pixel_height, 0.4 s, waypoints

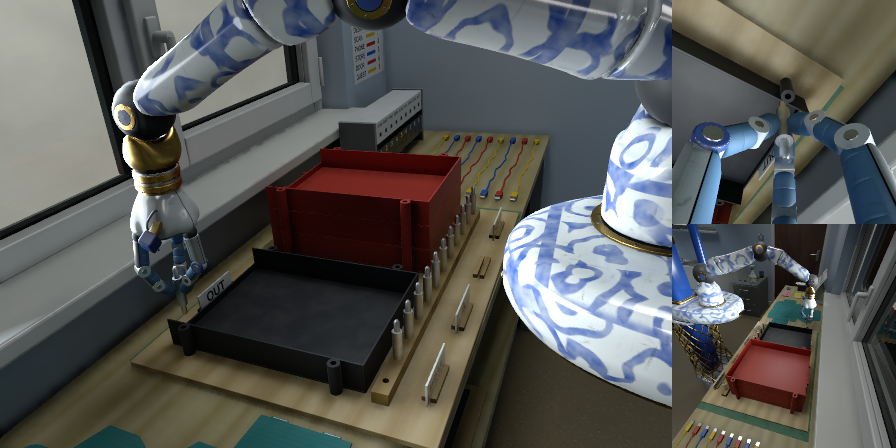R -260 383 658, -5 100 3, -91 -6 41, 8, tips 0 -12 146, 10 6 146, -10 6 146. Base. Camera 519, -4 42 90, 100 8 0

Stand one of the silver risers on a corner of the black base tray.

R174291120500500501492t500511494i485493492m513490492 B500500500
